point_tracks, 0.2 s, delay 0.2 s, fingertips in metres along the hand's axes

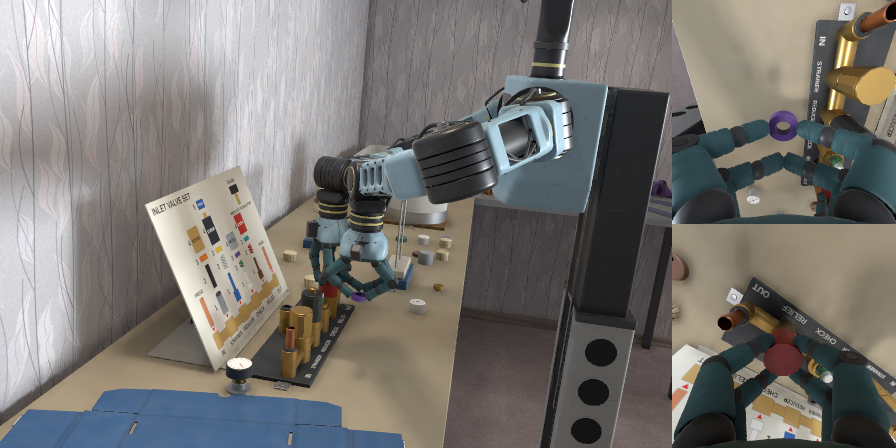R -16 112 1356, -7 96 26, 37 26 -89, 18, tips 21 -17 128, 19 17 130, -19 11 128, -19 -12 129. L 43 137 1179, -7 96 26, -97 -12 20, 22, tips 19 18 109, 19 -20 109, -19 -7 108, -19 7 108. Base. Camera 1348, 7 -96 -25
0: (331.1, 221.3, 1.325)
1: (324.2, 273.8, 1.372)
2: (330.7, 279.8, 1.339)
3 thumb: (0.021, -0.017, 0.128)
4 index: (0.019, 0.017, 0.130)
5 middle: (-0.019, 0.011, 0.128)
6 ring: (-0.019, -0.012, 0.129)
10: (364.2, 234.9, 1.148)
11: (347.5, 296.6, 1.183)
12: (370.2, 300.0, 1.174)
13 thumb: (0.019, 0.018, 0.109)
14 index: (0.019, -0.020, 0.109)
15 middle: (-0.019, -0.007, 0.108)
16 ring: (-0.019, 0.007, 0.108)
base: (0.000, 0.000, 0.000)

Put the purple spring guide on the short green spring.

0: (332.0, 220.6, 1.326)
1: (324.6, 272.7, 1.375)
2: (331.8, 279.4, 1.338)
3 thumb: (0.021, -0.020, 0.128)
4 index: (0.019, 0.021, 0.130)
5 middle: (-0.019, 0.014, 0.128)
6 ring: (-0.019, -0.016, 0.129)
10: (364.5, 234.7, 1.148)
11: (351.7, 296.9, 1.182)
12: (366.5, 299.2, 1.176)
13 thumb: (0.019, 0.017, 0.108)
14 index: (0.019, -0.016, 0.107)
15 middle: (-0.019, -0.005, 0.107)
16 ring: (-0.019, 0.005, 0.107)
